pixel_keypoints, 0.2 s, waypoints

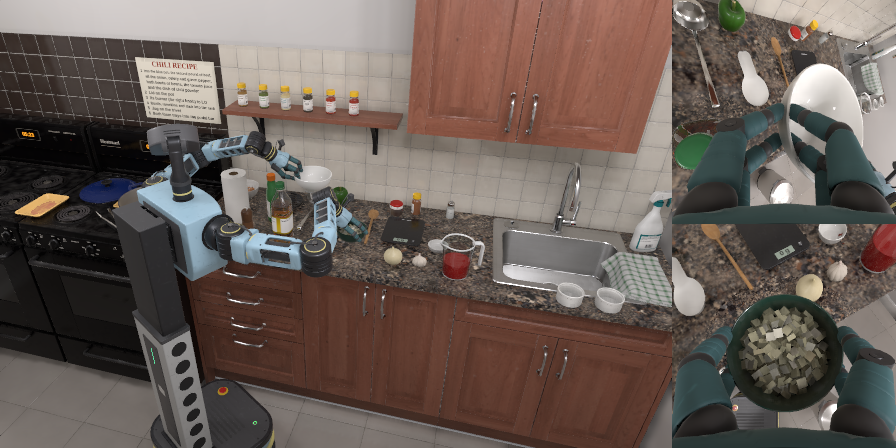R 54 21 1870, 42 49 77, 70 37 -61, 104, tips 19 -59 132, 19 61 131, -19 57 132, -19 -55 132. L -153 -199 2000, 67 47 57, 72 -22 -66, 0, tips 18 8 130, 19 -4 129, -19 -8 129, -19 6 130. Base. Camera 1161, 0 -86 -51

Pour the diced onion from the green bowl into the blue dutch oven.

R500480487503497486523512490t499531502i500448498m500452498r500546497 L450422498473443500469445499t501477487i500533474m500534475r501464471 B500500500
